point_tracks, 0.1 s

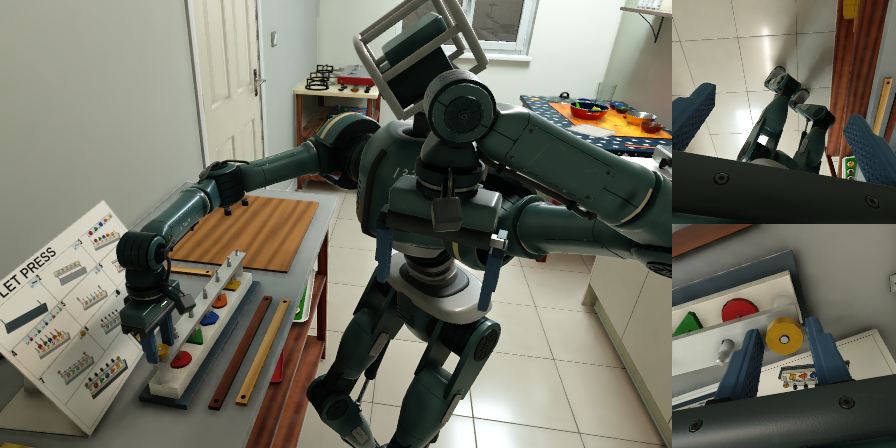R -324 229 866, -3 89 46, -26 44 -86, 37. L 113 70 551, -2 88 47, -90 -22 37, 110. Base. Camera 740, 3 -88 -47
0: (149.2, 293.8, 0.810)
1: (168.2, 336.8, 0.890)
2: (150.1, 357.5, 0.841)
10: (444.9, 189.2, 0.495)
11: (379.5, 268.5, 0.575)
12: (487.9, 298.5, 0.527)
base: (0.000, 0.000, 0.000)

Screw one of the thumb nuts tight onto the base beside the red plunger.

0: (149.2, 293.8, 0.810)
1: (161.1, 336.5, 0.891)
2: (157.7, 357.8, 0.841)
10: (445.1, 189.1, 0.495)
11: (379.7, 268.5, 0.575)
12: (488.1, 298.4, 0.527)
